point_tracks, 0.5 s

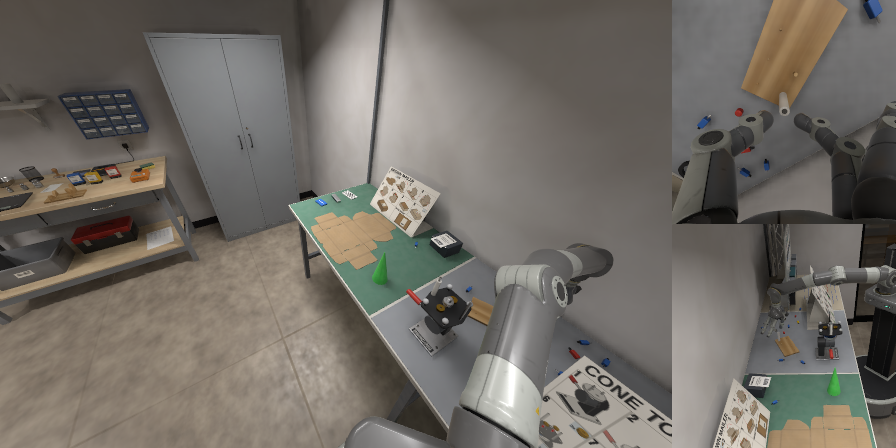R 750 318 852, 0 76 65, 19 -64 75, 26, tips 0 -26 176, 30 122 159, 0 23 178, -30 122 159. Base. Camera 903, 0 -79 -62
0: (552.4, 288.7, 0.774)
1: (535.4, 312.4, 0.835)
2: (529.8, 301.3, 0.869)
3: (0.000, -0.026, 0.176)
4: (0.030, 0.122, 0.159)
5: (0.000, 0.023, 0.178)
6: (-0.030, 0.122, 0.159)
base: (0.000, 0.000, 0.000)

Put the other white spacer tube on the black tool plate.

0: (552.0, 289.1, 0.776)
1: (535.2, 312.5, 0.838)
2: (529.6, 301.5, 0.872)
4: (0.030, 0.125, 0.157)
6: (-0.030, 0.126, 0.156)
base: (0.000, 0.000, 0.001)
